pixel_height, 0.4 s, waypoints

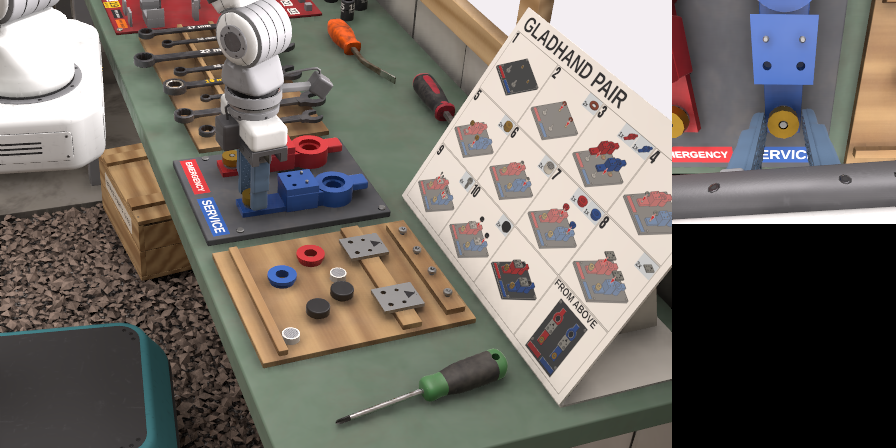R -68 735 1125, 0 100 -1, 43 -1 -90, 32. Base. Camera 775, 3 57 82, 100 -5 0

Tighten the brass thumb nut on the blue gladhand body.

R252191039500490500487 B500500500
